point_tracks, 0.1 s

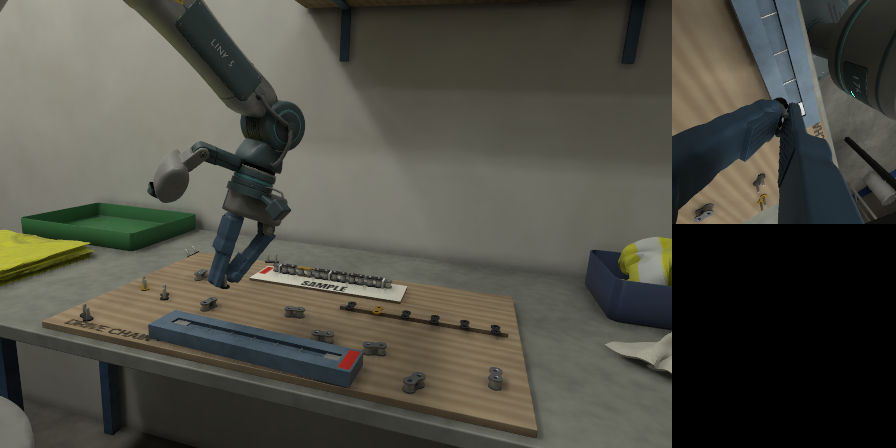R -178 82 693, -33 94 2, -76 -25 -60, 5. Base. Camera 345, 5 -97 -22
0: (244.4, 202.9, 0.690)
1: (226.5, 278.1, 0.701)
2: (211.4, 275.2, 0.686)
base: (0.000, 0.000, 0.000)

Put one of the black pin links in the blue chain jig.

0: (266.6, 205.3, 0.672)
1: (248.3, 283.6, 0.675)
2: (237.4, 281.9, 0.661)
